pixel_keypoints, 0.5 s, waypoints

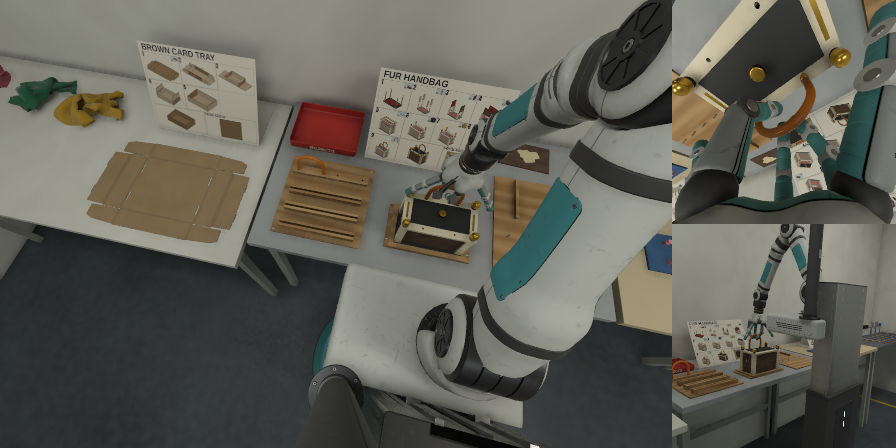R 313 -95 846, 2 29 96, 23 -93 28, 15, tips 0 -16 146, 110 -36 132, 9 12 146, -9 12 146, -108 -35 133. Base. Camera 938, 0 -39 -92

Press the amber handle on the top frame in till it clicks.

R629416497611458495613435499t500495501i503500498m503505501r497505500l496498496
